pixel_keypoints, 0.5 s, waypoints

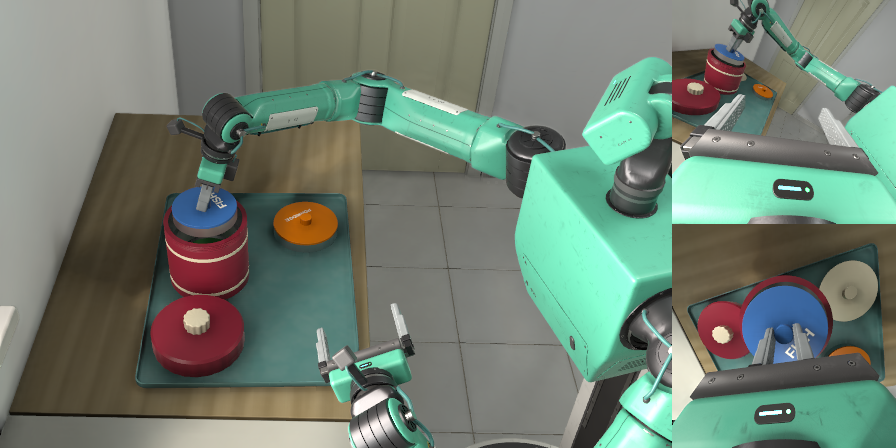R -265 -49 1668, -30 71 64, 7 -65 76, 27. L 36 156 1277, -13 -59 80, 94 -33 -9, 110. Base. Camera 2169, 4 -75 -66

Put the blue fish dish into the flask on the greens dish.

R383428522369497527371487515 L535735500562629500483669500 B500500500
